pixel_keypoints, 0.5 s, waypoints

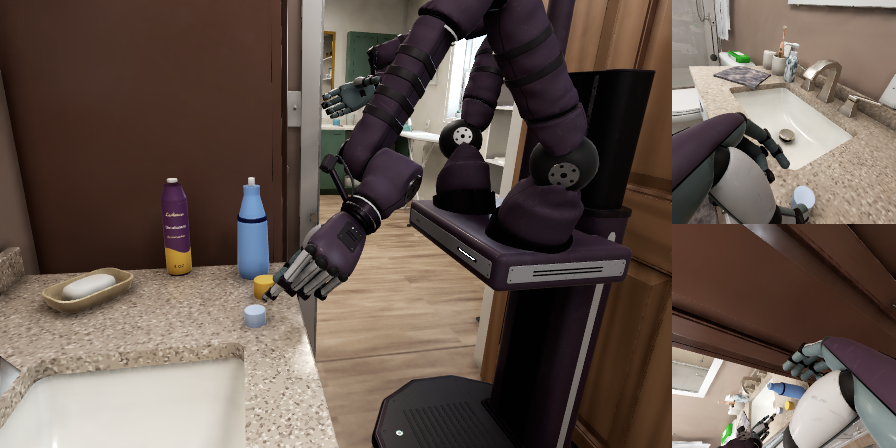R 40 -334 1021, -2 31 -95, -93 33 13, 114, tips 15 -24 137, 21 109 141, 4 109 141, -13 110 136, -28 111 118. L -90 90 606, -73 63 27, 10 -30 95, 27, tips 15 -12 140, 15 -72 140, 7 -35 80, -9 -33 70, -22 -32 63. Camera 336, 4 -95 -30

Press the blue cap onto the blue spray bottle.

R514299500540284500490314500 L490528512437593507429612515t500500500i500500500m500500500r500500500l500500500
